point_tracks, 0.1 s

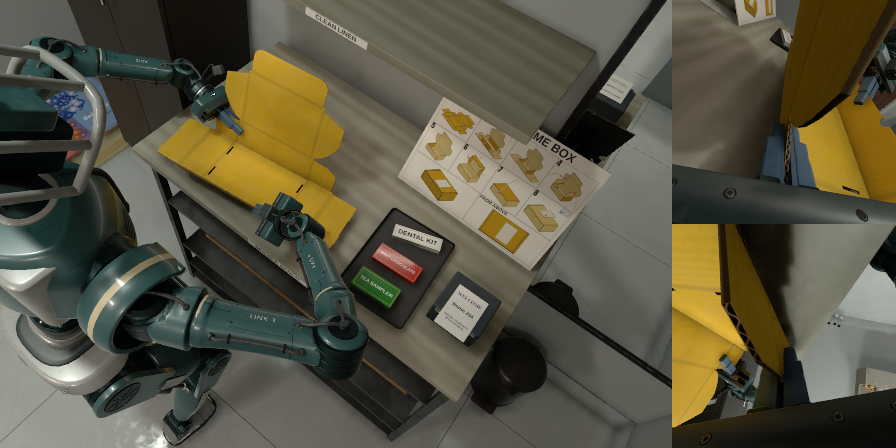R -183 -33 1197, -59 -24 77, -50 86 -12, 3. L -253 -251 1320, 72 69 5, -46 54 -71, 3. Base. Camera 1095, 9 -51 -85
0: (283.9, 221.1, 1.104)
1: (260.9, 205.3, 1.198)
2: (256.0, 213.4, 1.195)
10: (205.5, 96.3, 1.314)
11: (236.4, 129.8, 1.312)
12: (241.5, 126.3, 1.328)
base: (0.000, 0.000, 0.000)

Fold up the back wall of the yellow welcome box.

0: (284.1, 217.1, 1.116)
1: (259.5, 205.3, 1.210)
2: (254.5, 211.8, 1.205)
10: (207.1, 99.6, 1.325)
11: (237.7, 133.3, 1.325)
12: (242.5, 129.6, 1.337)
